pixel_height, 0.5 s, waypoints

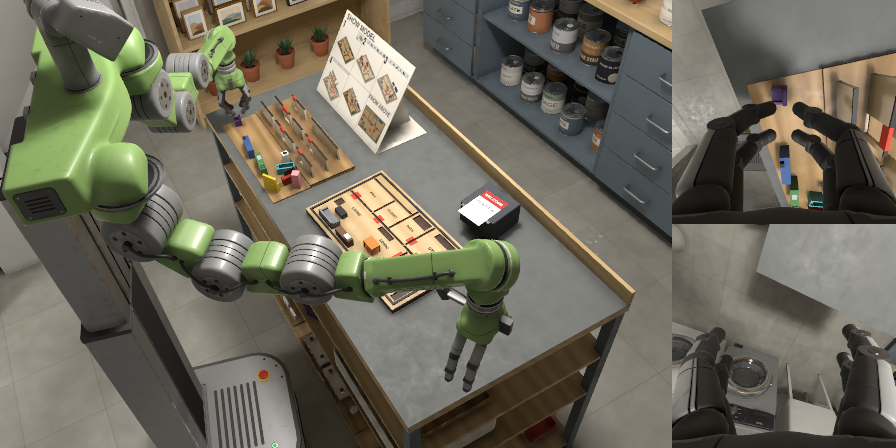R 163 1054 640, 0 100 0, 61 0 79, 126, tips 18 -74 147, 18 74 147, -18 74 147, -18 -74 147. L -454 1268 1740, 0 100 0, 97 0 25, 17, tips 19 17 146, 18 -16 146, -18 -17 146, -18 17 147. Base. Camera 1353, -7 73 68, 100 10 0

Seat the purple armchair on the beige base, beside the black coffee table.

R478350299500500500500 L239118040500499500501t500500500i500500500m500501500r500500500 B500500500
